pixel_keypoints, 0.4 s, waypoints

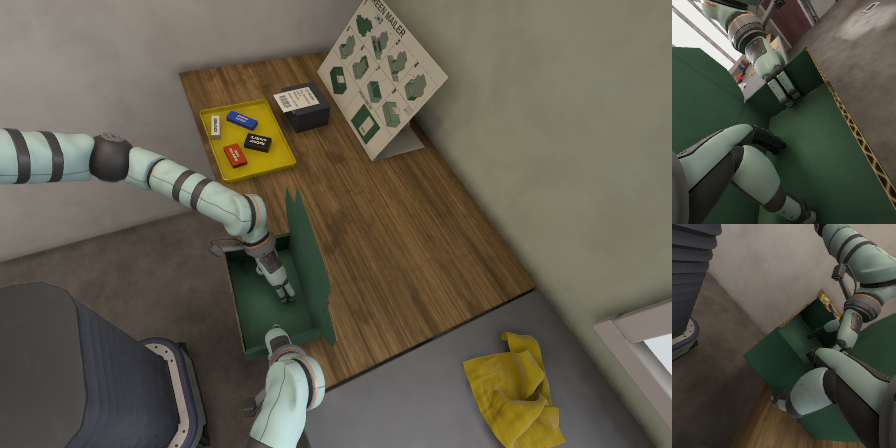R -118 264 718, -6 54 84, -35 -80 49, 12, tips 13 36 103, 18 59 104, 4 61 104. L -141 142 790, -13 51 85, -71 -65 29, 76, tips 11 6 104, 18 -82 106, 3 -83 104. Base. Camera 1557, 14 -51 -85

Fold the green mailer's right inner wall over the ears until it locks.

R437665501446709492439669509t499483502i500513501m500501502 L436562509425573506449614510t502497501i500499500m500500501 B500500500
